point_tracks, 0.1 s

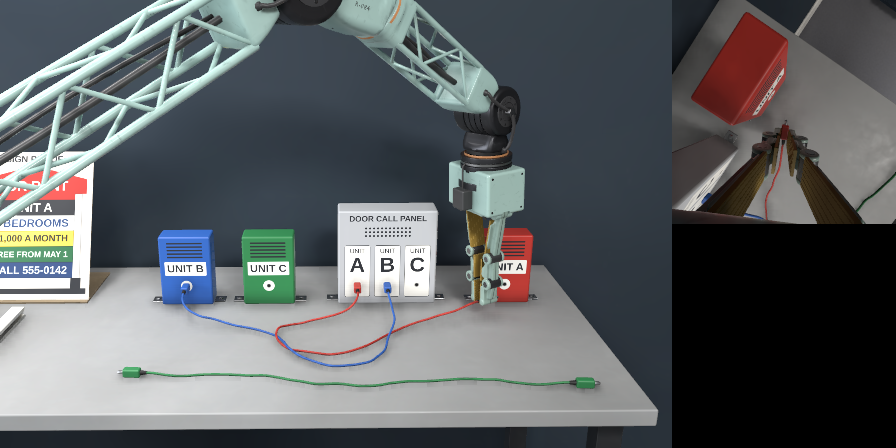R 276 123 1364, 5 95 32, 44 27 -86, 13. Base. Camera 584, 0 -95 -30
0: (484.1, 228.0, 1.326)
1: (477.9, 285.7, 1.378)
2: (488.6, 291.7, 1.350)
base: (0.000, 0.000, 0.000)

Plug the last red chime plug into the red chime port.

0: (489.2, 225.4, 1.318)
1: (483.7, 284.6, 1.365)
2: (491.8, 287.9, 1.350)
